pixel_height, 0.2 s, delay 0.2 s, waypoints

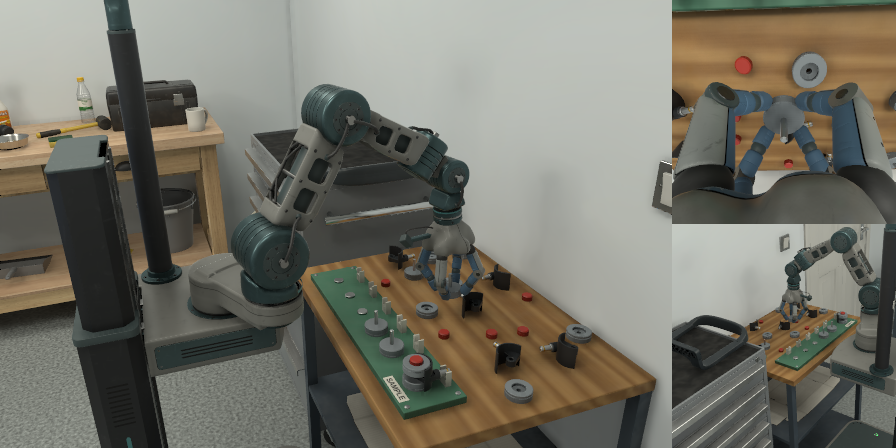R 229 631 1132, 8 100 2, 46 -5 89, 43, tips 0 -32 156, 31 0 156, 0 31 157, -31 0 156. Base. Camera 714, -1 39 92, 100 3 0

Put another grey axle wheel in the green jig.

R403282090500502502486t500513495i479500491m500478490r520500491 B500500500
